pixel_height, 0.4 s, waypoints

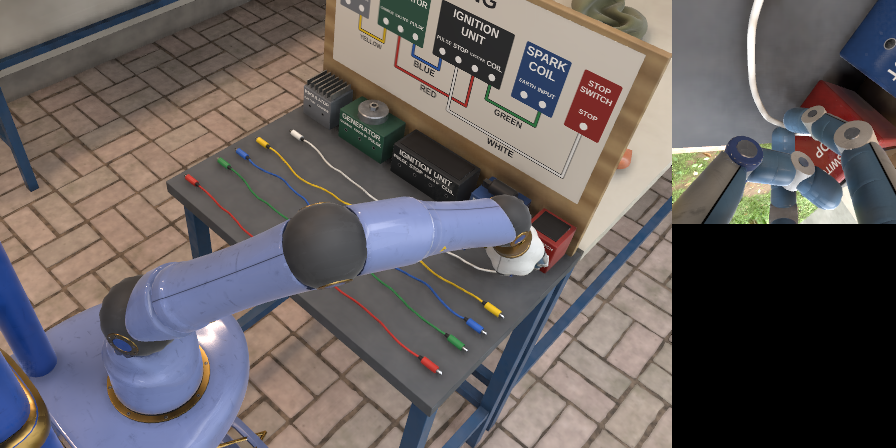R 373 876 734, 39 84 39, 58 -55 60, 15, tips 0 28 100, 8 4 147, -8 4 147. Base. Camera 910, 4 73 68, 100 -5 0

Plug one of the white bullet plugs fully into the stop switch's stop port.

R519263034500500500516t500500502i512507500m488506500 B500500500
